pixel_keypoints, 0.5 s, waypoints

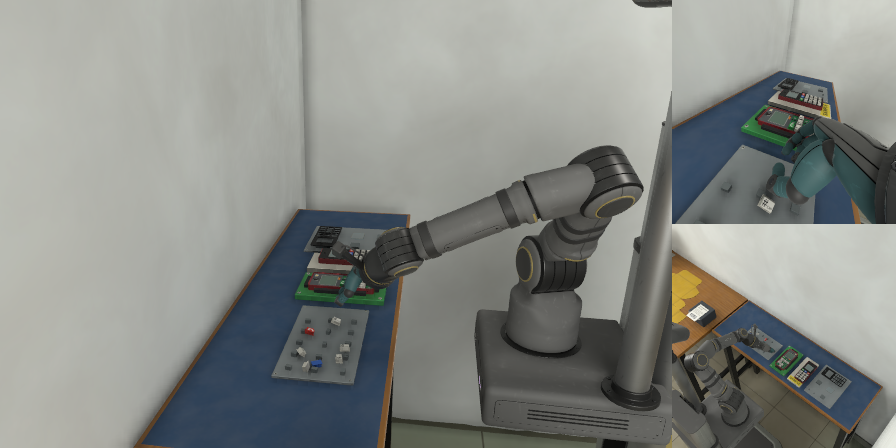R 5 140 1063, -57 73 38, 21 -32 93, 6, tips 14 26 90, 15 53 91, 5 36 61. Base. Camera 538, 0 -94 -35

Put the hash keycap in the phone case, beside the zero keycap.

R542578471498646474502633479t500499500i500500500m500500500
